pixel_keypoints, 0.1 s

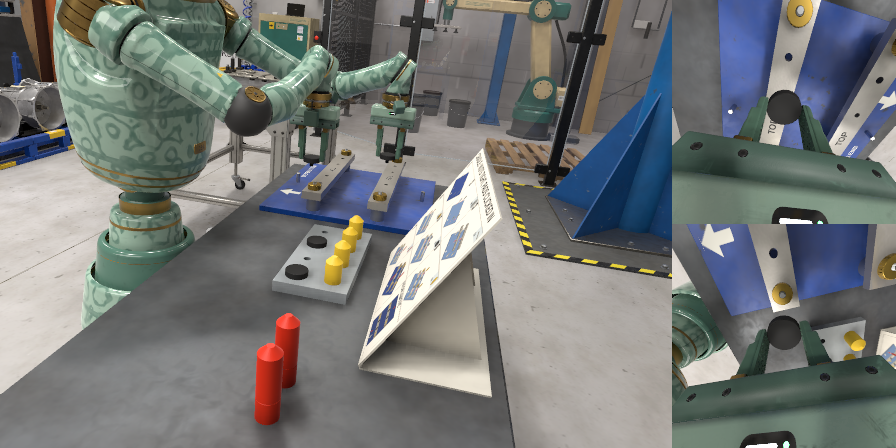R -58 -169 1214, -9 92 37, 97 17 -17, 40. L 138 -188 1311, -9 92 37, -97 -17 17, 40. Base. Camera 464, 9 -92 -37

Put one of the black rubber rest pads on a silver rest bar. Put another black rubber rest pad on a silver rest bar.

R479322500466393499485398501 L557324500542390499560395501 B502549500
